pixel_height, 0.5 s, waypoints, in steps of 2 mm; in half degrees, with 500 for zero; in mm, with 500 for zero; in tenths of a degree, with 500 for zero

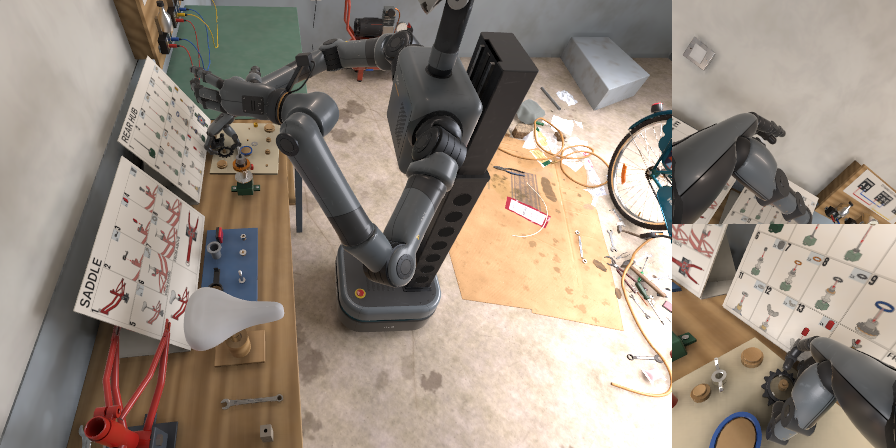R -333 944 1028, 17 94 -28, -93 6 -37, 29, tips 18 15 108, 27 77 108, 6 44 75, -13 40 67. L -188 433 696, -44 16 88, 90 9 44, 96, tips 17 13 122, 29 -106 123, 6 -107 125, -18 -107 121. Base. Camera 1754, 5 79 61, 100 -7 0

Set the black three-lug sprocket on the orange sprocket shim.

R224152403500500499492t500504500i500493501m500500500r500500500 L226073661 B500500500
